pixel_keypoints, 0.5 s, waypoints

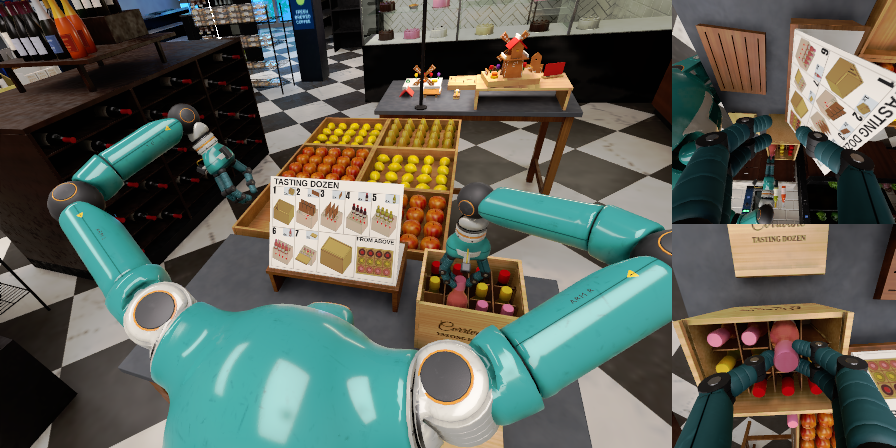R 298 135 815, 10 77 63, -95 -11 29, 16, tips 0 -17 145, 12 17 146, -12 17 147. L -237 -84 923, 56 73 39, 30 -62 72, 26, tips 0 22 146, 12 -21 147, -12 -21 147. Base. Camera 902, -11 -78 -61

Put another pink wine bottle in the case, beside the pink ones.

R626563556625613554615611549t500526487i500480491m500478491 L381399500417444503407460497t500500500i500500500m500500500
